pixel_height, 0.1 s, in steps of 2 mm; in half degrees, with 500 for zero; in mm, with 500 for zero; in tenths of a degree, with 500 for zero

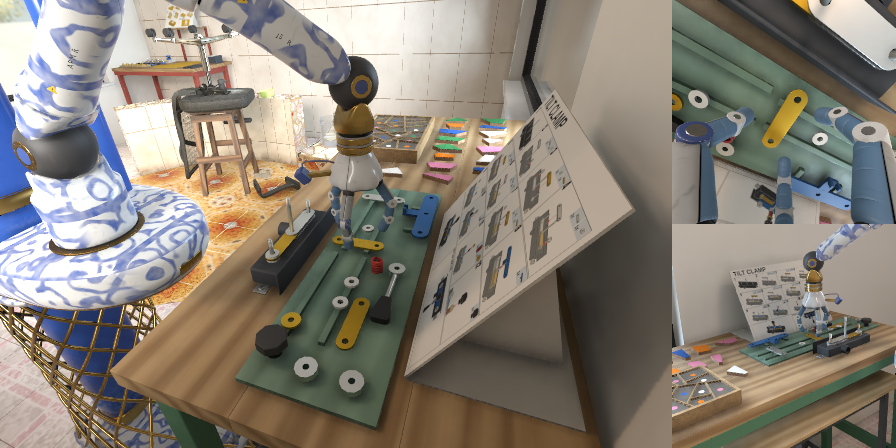R 20 345 549, 0 100 -1, 36 1 93, 78, tips 0 -46 147, 40 24 147, -41 24 147. Base. Camera 1246, -3 52 85, 100 6 0

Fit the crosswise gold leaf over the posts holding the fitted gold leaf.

R356229449500500500499t500501500i500500500m500500500 B500500500
